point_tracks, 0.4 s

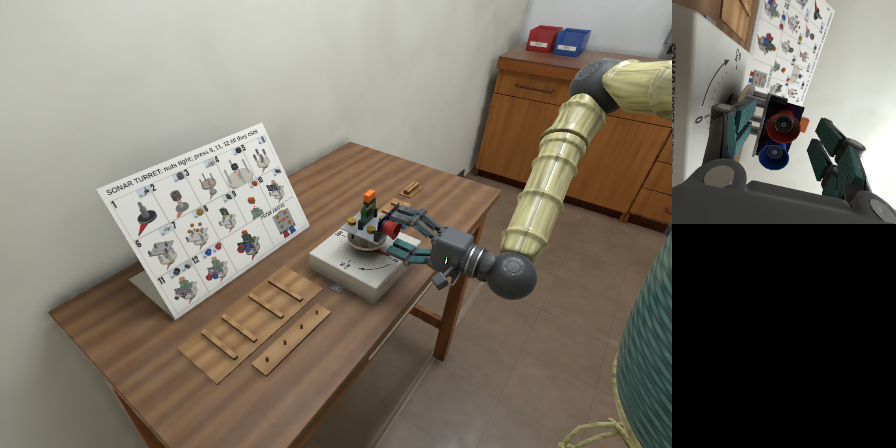R 133 16 822, -82 -35 46, 0 -80 -59, 77. Base. Camera 648, 0 -81 -59
0: (452.2, 252.1, 0.766)
1: (395.6, 248.1, 0.851)
2: (400.2, 211.5, 0.793)
base: (0.000, 0.000, 0.000)

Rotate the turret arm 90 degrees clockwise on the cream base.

0: (453.2, 252.7, 0.765)
1: (396.2, 250.6, 0.853)
2: (401.3, 209.9, 0.788)
